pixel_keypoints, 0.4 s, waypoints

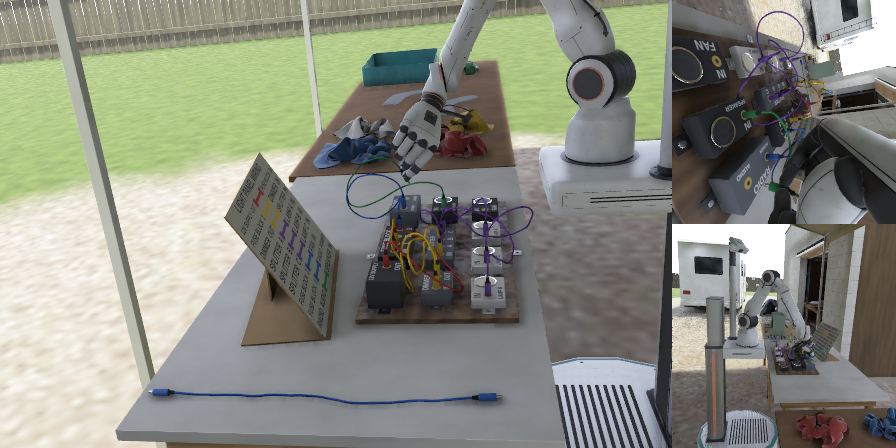R 170 -123 1846, -52 80 31, 0 36 -93, 0, tips 25 52 154, 26 77 157, 10 64 89, -14 61 80, -31 60 72. Base. Camera 687, -11 -93 -36

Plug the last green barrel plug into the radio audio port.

R590385504564439506565445502t502511495i502490495m500500500r500500500l501500500 B500500500
